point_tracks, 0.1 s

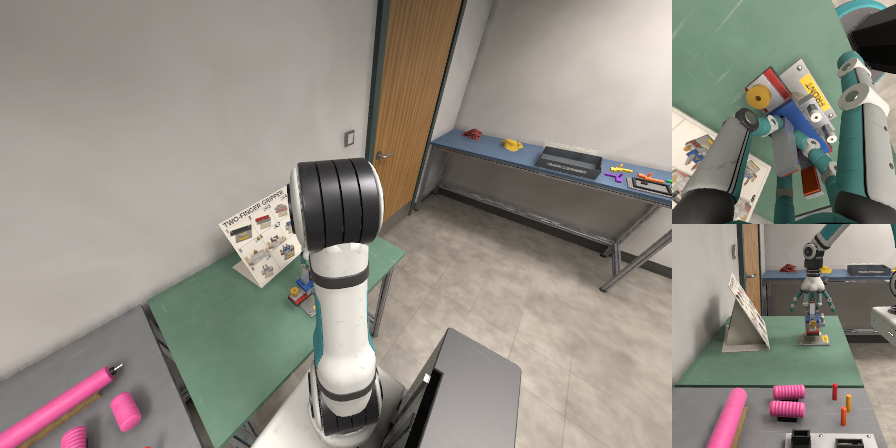R -68 166 826, -2 77 64, -70 44 -56, 16, tips 0 -16 145, 92 -30 144, 8 13 145, -9 13 145, -89 -29 145. Base. Camera 771, 0 -78 -63
0: (315.2, 245.0, 0.750)
1: (320.0, 265.4, 0.836)
2: (312.8, 270.8, 0.816)
3: (0.000, -0.016, 0.145)
4: (0.092, -0.030, 0.144)
5: (0.008, 0.013, 0.145)
6: (-0.009, 0.013, 0.145)
7: (-0.089, -0.029, 0.145)
base: (0.000, 0.000, 0.000)

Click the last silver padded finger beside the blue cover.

0: (315.1, 244.7, 0.749)
1: (318.4, 266.4, 0.831)
2: (314.2, 269.5, 0.819)
3: (0.000, 0.010, 0.127)
5: (-0.005, -0.006, 0.130)
6: (0.005, -0.006, 0.130)
